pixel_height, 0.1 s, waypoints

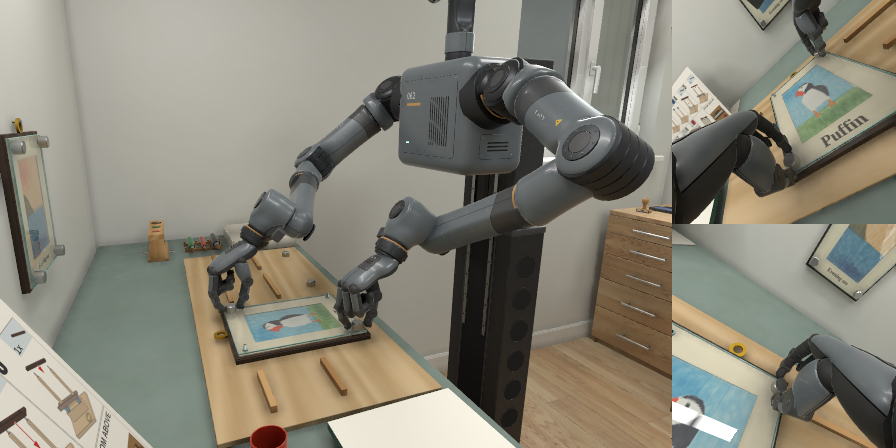R -223 383 867, 4 100 -8, -96 1 -28, 12, tips 16 27 123, 25 65 125, 6 44 65, -13 41 58. L 44 382 782, 1 100 -8, 89 3 45, 11, tips 15 -28 123, 25 -66 125, 6 -44 66, -13 -40 59. Base. Camera 425, 0 23 97, 100 0 0

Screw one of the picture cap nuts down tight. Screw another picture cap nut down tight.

R229303044523431526496t501503501i500497500m500500510r500499508 L359320043529431517497t502497500i500502500m500500509r500500508 B500500501
